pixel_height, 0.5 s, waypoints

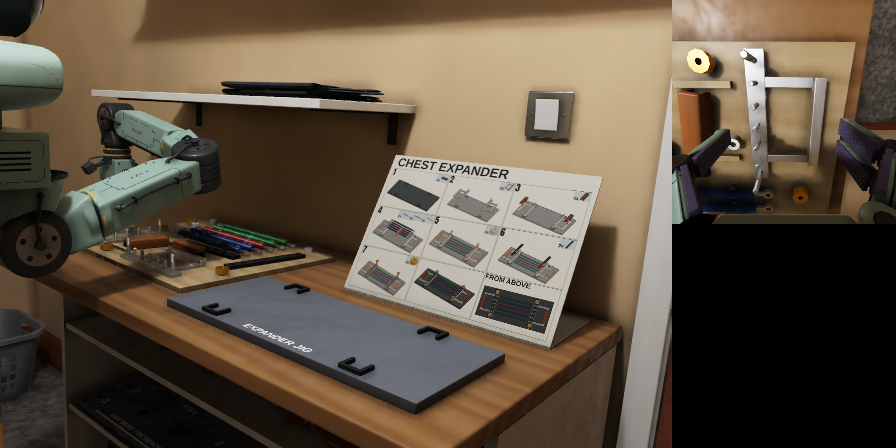R -522 293 1482, 0 100 -1, -73 1 69, 120. Base. Camera 354, 1 19 98, 100 -5 0

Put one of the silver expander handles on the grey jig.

R118233020502500501501
